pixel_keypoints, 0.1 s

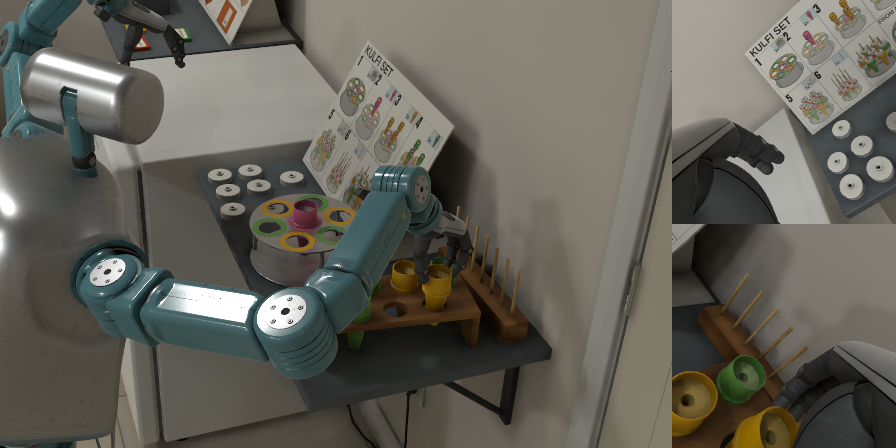R 163 76 1603, -3 84 53, 81 -29 51, 36, tips 15 21 124, 21 71 125, 4 72 125. L -358 -307 1933, -3 85 53, -88 23 -42, 96, tips 15 12 123, 21 -106 124, 4 -106 125. Base. Camera 1055, 3 -85 -53

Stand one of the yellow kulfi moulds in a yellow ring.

R605426484588530487608518482t501520495i500488497m500493498 L312175500 B500500500
